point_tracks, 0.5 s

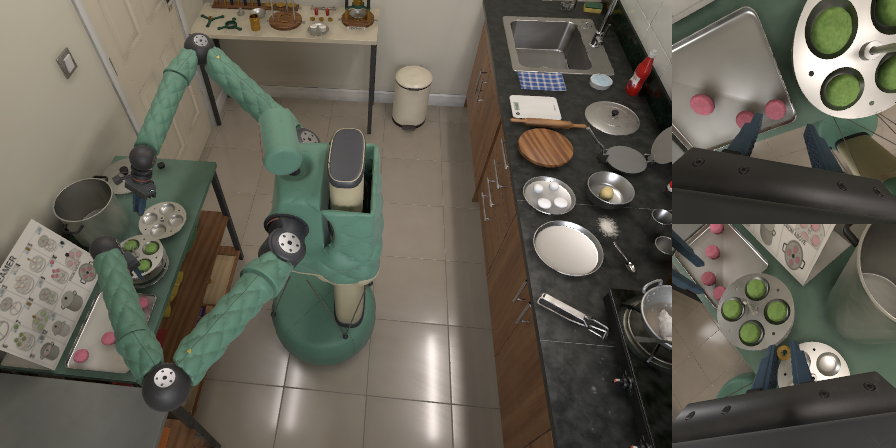R -722 -51 1689, -27 85 45, -82 -45 36, 18. L -702 202 1583, 2 60 80, 65 -62 44, 58. Base. Camera 2274, -2 -60 -80
0: (140.1, 179.7, 1.634)
1: (141.1, 211.2, 1.682)
2: (134.3, 206.8, 1.695)
10: (116.2, 263.5, 1.487)
11: (139.9, 274.3, 1.600)
12: (120.6, 289.7, 1.566)
base: (0.000, 0.000, 0.000)

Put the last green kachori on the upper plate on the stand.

0: (129.1, 205.7, 1.569)
1: (128.7, 236.7, 1.620)
2: (124.9, 234.1, 1.627)
10: (110.7, 291.7, 1.451)
11: (136.2, 301.9, 1.562)
12: (114.5, 315.9, 1.532)
